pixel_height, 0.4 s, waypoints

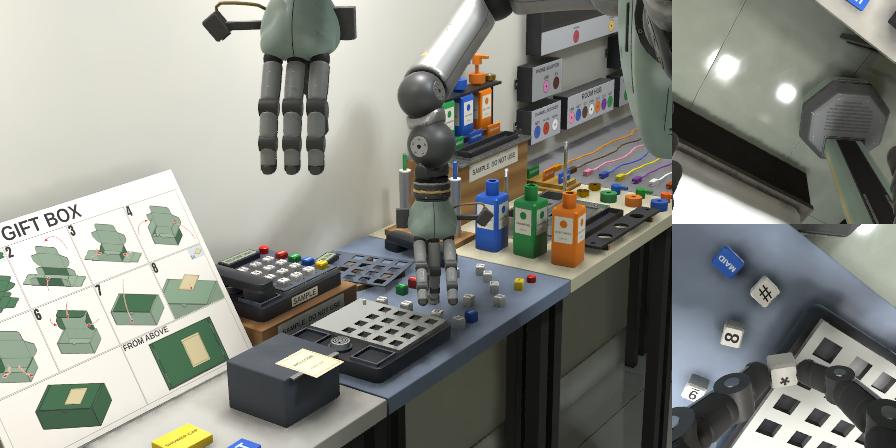R 134 670 1686, -1 99 -14, 0 -14 -99, 14, tips 0 -17 145, 23 94 136, 0 15 147, -23 96 135. L -39 272 1100, 0 100 0, 16 0 99, 126, tips 0 76 145, 23 -74 147, 0 -74 147, -23 -74 147. Base. Camera 743, -1 31 95, 100 3 0

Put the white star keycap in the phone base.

R402308078499560499486t500503499i500498501m500495498r500497502 L305138471 B500500500
